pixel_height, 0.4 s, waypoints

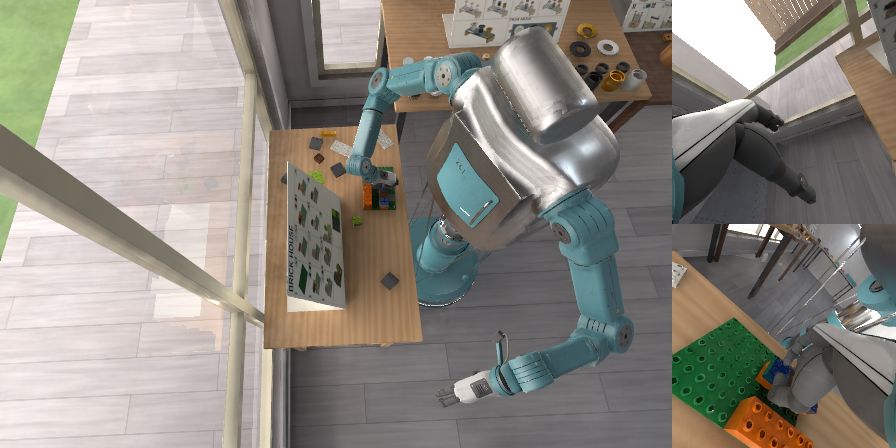R 156 1292 669, 0 100 0, 100 0 3, 8, tips 18 31 106, 18 63 107, 7 45 64. L 294 1050 -31, 0 100 0, 89 0 45, 96, tips 15 12 123, 21 -106 124, 4 -106 125. Base. Camera 1332, -2 93 37, 100 2 0

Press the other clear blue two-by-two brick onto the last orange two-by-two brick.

R383186042500500500499t500500501i500500500m500500499 L458385282
